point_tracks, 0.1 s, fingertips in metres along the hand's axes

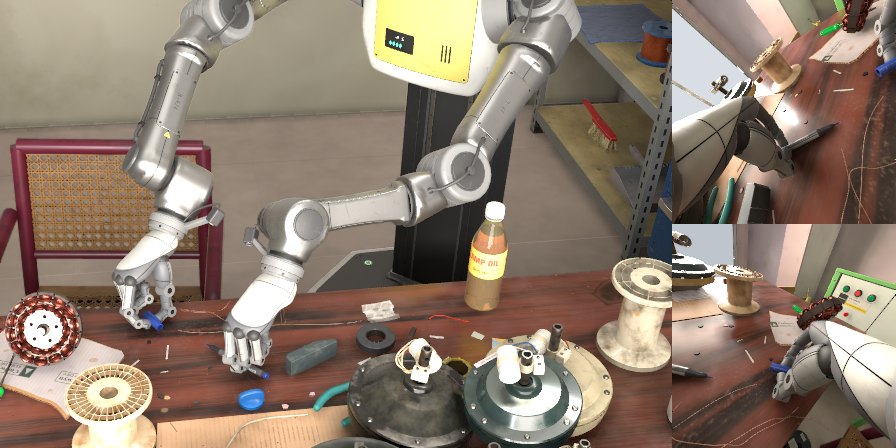R -293 161 1565, 11 97 21, -76 22 -61, 0, tips 18 41 121, 20 62 122, 7 49 67, -11 47 60. L -134 217 1488, -4 90 43, 52 -35 78, 0, tips 18 -40 122, 19 -59 123, 7 -49 67, -11 -47 60. Camera 1018, 4 -83 -55
0: (139.6, 251.4, 1.540)
1: (156.9, 322.1, 1.571)
2: (146.0, 325.8, 1.559)
3 thumb: (0.018, 0.041, 0.121)
4 index: (0.020, 0.062, 0.122)
5 middle: (0.007, 0.049, 0.067)
6 ring: (-0.011, 0.047, 0.060)
10: (246.8, 297.4, 1.437)
11: (250.7, 363.4, 1.496)
12: (242.9, 369.5, 1.480)
13 thumb: (0.018, -0.040, 0.122)
14 index: (0.019, -0.059, 0.123)
15 middle: (0.007, -0.049, 0.067)
16 ring: (-0.011, -0.047, 0.060)

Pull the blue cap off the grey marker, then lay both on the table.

0: (139.3, 252.4, 1.541)
1: (156.5, 323.1, 1.573)
2: (145.6, 326.7, 1.560)
3 thumb: (0.021, 0.067, 0.109)
4 index: (0.024, 0.037, 0.105)
5 middle: (0.007, 0.049, 0.068)
10: (246.9, 298.8, 1.439)
11: (250.8, 364.7, 1.498)
12: (243.0, 370.8, 1.482)
13 thumb: (0.020, -0.055, 0.116)
14 index: (0.022, -0.045, 0.115)
15 middle: (0.007, -0.050, 0.066)
16 ring: (-0.011, -0.047, 0.059)
